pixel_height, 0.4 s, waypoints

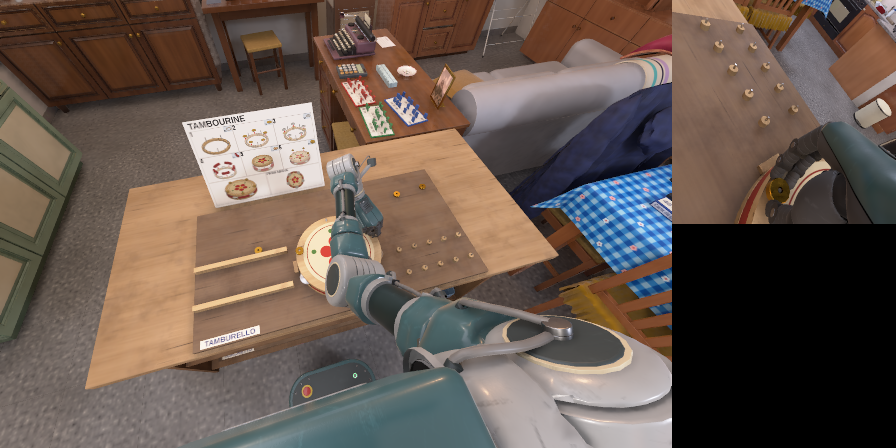R 103 686 420, 0 100 0, 70 0 -71, 17, tips 14 30 124, 23 62 126, 6 62 124, -10 43 56, -22 42 51. Base. Camera 763, 0 84 54, 100 0 0

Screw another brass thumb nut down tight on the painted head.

R367227079500494500502t500499500i500502500m500502500r500500500l501499501 B500500500
